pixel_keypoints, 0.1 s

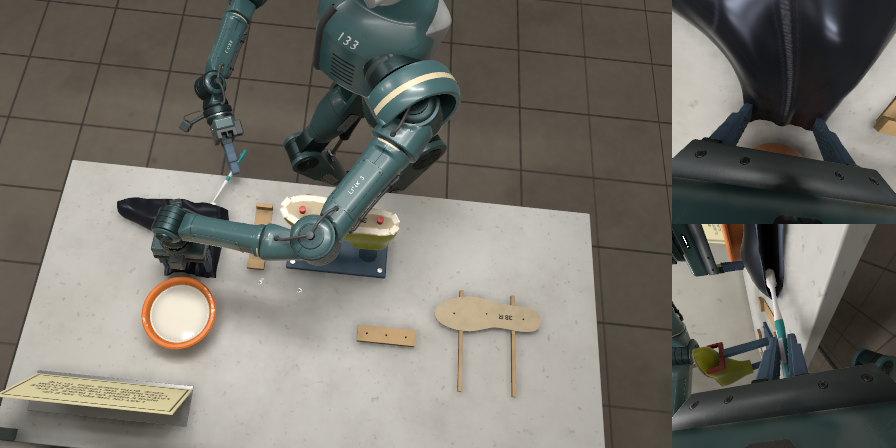R -247 -133 1448, 28 96 6, -27 2 96, 11. L -342 92 1368, -6 45 89, 100 10 2, 85. Base. Camera 1346, 4 -37 -93

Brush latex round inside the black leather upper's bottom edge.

R390349501404419505403420497 L344528503376564503329556503 B500500500
